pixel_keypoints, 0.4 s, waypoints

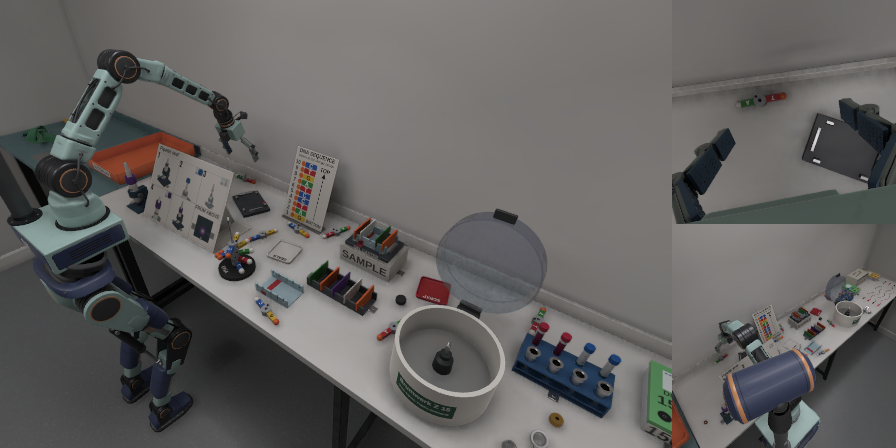R -408 -297 1603, 15 59 80, 88 29 -38, 138. Base. Camera 1687, 2 -81 -58

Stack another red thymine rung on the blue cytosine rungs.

R399394586397415582422427582 B500500500
